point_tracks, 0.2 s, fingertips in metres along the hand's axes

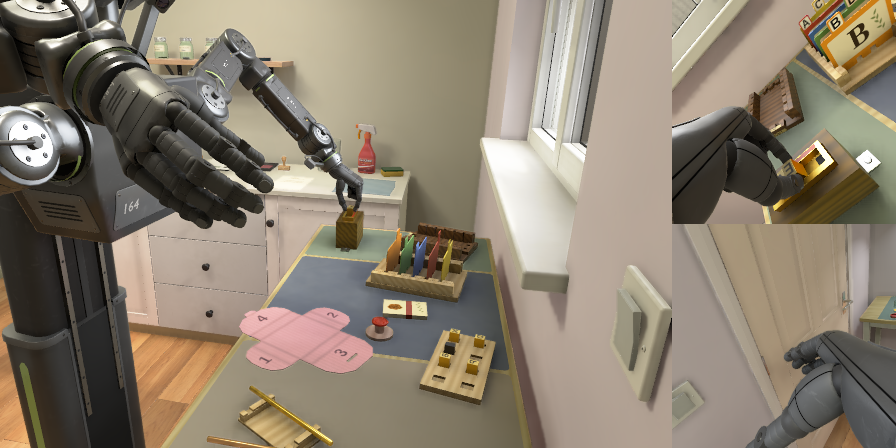R -60 -39 370, 80 51 31, 16 31 -94, 81, tips 13 -10 103, 18 89 104, 3 90 105, -11 90 102, -24 88 86. L 38 -44 1360, 2 94 33, -97 -6 23, 6, tips 13 -26 104, 13 -52 105, 5 -37 54, -8 -35 48, -18 -35 44. Base. Camera 513, 1 -94 -34
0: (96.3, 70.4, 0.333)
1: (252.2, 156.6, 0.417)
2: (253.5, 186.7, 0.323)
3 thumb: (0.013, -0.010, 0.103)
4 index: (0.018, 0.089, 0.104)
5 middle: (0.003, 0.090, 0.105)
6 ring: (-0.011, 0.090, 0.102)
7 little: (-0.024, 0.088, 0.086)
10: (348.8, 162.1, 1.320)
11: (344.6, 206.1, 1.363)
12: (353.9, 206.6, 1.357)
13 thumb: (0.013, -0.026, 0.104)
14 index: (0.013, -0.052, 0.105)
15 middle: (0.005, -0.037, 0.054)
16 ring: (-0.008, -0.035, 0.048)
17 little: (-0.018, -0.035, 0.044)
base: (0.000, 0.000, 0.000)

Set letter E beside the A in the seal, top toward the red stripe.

0: (95.8, 70.1, 0.333)
1: (251.7, 156.1, 0.418)
2: (253.1, 186.3, 0.323)
10: (350.7, 163.2, 1.323)
11: (346.0, 207.0, 1.365)
12: (353.3, 207.6, 1.360)
13 thumb: (0.013, -0.033, 0.102)
14 index: (0.014, -0.046, 0.103)
16 ring: (-0.008, -0.035, 0.049)
